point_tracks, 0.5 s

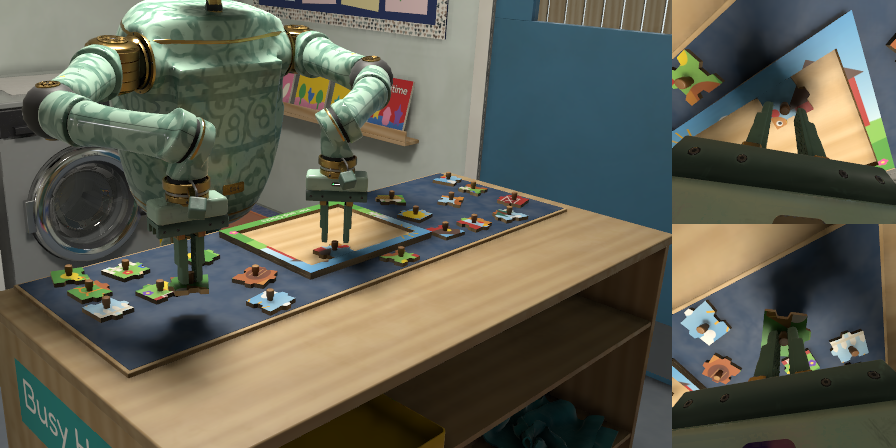R -222 76 1189, -3 94 33, -84 16 -52, 12. L -1 21 1453, -3 94 34, -100 -4 1, 29. Base. Camera 560, 3 -94 -34
0: (186.3, 197.7, 1.149)
1: (198.8, 270.7, 1.197)
2: (179.4, 274.7, 1.181)
10: (336.4, 172.3, 1.412)
11: (321.4, 233.8, 1.453)
12: (347.5, 234.7, 1.453)
base: (0.000, 0.000, 0.000)

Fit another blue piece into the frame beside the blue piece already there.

0: (227.9, 176.7, 1.256)
1: (232.6, 244.1, 1.305)
2: (225.7, 247.9, 1.288)
10: (369.3, 149.5, 1.452)
11: (354.0, 210.5, 1.490)
12: (379.2, 210.4, 1.495)
